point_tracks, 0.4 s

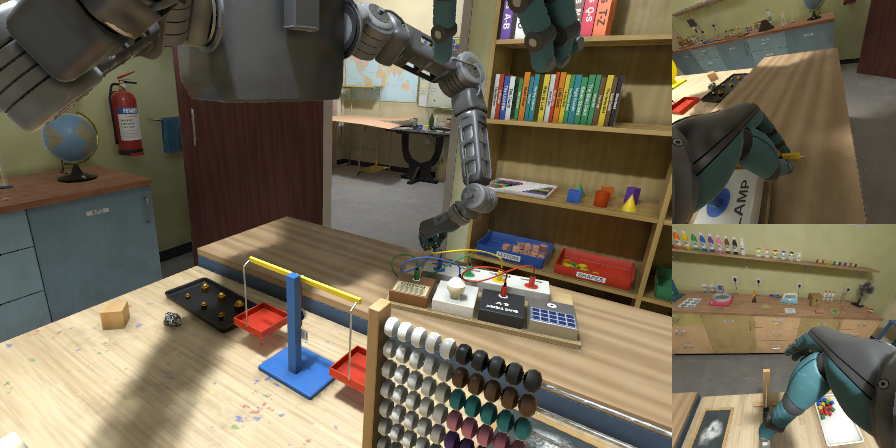R 129 -144 340, 37 78 51, 53 27 -81, 96, tips 15 -12 123, 21 106 124, 4 106 125, -13 107 122. L 280 70 1258, 2 77 63, 100 3 -8, 1, tips 15 -36 124, 16 -58 125, 7 -45 63, -10 -43 55. Base. Camera 539, 2 -94 -33
0: (461.4, -134.2, 0.280)
1: (441.9, 49.4, 0.387)
2: (563.5, 39.5, 0.294)
3: (0.015, -0.012, 0.123)
4: (0.021, 0.106, 0.124)
5: (0.004, 0.106, 0.125)
6: (-0.013, 0.107, 0.122)
10: (434.0, 214.8, 1.182)
11: (432.4, 246.6, 1.257)
12: (425.3, 246.3, 1.258)
13: (0.015, -0.036, 0.124)
14: (0.016, -0.058, 0.125)
15: (0.007, -0.045, 0.063)
16: (-0.010, -0.043, 0.055)
base: (0.000, 0.000, 0.000)

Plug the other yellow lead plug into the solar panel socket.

0: (461.7, -134.6, 0.280)
1: (442.1, 49.1, 0.387)
2: (563.7, 39.1, 0.294)
10: (449.7, 193.1, 1.127)
11: (449.5, 233.2, 1.177)
12: (442.3, 233.4, 1.177)
13: (0.018, -0.052, 0.119)
14: (0.019, -0.043, 0.119)
16: (-0.010, -0.042, 0.056)
